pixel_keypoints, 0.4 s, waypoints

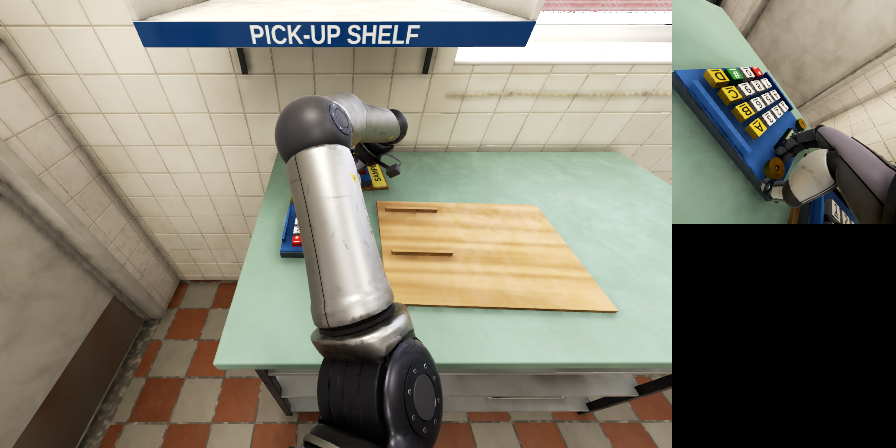R 18 -66 660, 0 71 70, -100 4 -4, 32, tips 13 17 104, 20 62 105, 6 62 105, -8 34 55. Base. Head -67 45. Camera 459, 0 -71 -70

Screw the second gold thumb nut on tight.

R507396501514459501497460501t500500500i500500500m500500500r500500499 B500500500 E502500
